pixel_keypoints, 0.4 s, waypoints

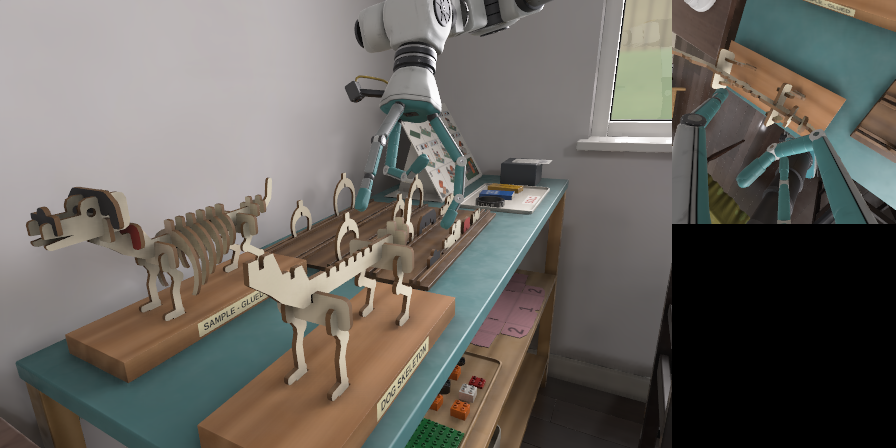R 86 -11 616, -12 99 -9, 56 14 82, 125, tips 0 -99 199, -38 -22 122, -55 32 199. Base. Camera 342, -5 -96 -29

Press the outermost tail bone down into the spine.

R569356495537475504582492505t500500500i500500500m500500500 B500500500
